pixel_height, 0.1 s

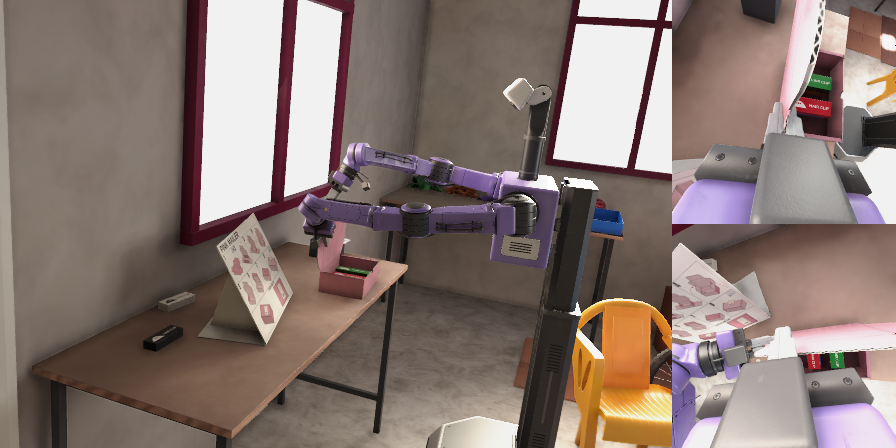R 6 442 2092, -47 88 -10, 28 26 92, 0. L 9 555 2027, 21 69 69, 96 -1 -29, 6. Base. Camera 731, 2 23 97, 100 -9 0

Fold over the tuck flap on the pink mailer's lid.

R334207282500500500504 L323241176500500500497 B500500500
